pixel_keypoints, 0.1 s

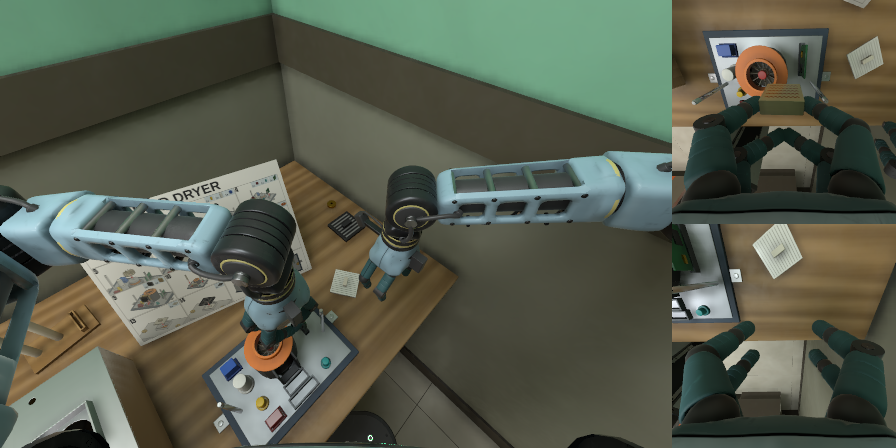R 102 105 528, 0 63 78, 72 -54 44, 58, tips 18 -38 130, 19 37 131, -19 37 131, -19 -37 131. L -82 159 436, -1 63 77, 73 -52 44, 36, tips 19 24 130, 19 -28 131, -19 -4 124, -19 5 125. Base. Camera 1458, 0 -63 -78

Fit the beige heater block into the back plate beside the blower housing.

R560525500536598497563558502t500500500i500501500m500501500r500499500 L457609503475641495456668510t500458476i500559450m500534467r500465466 B500500500
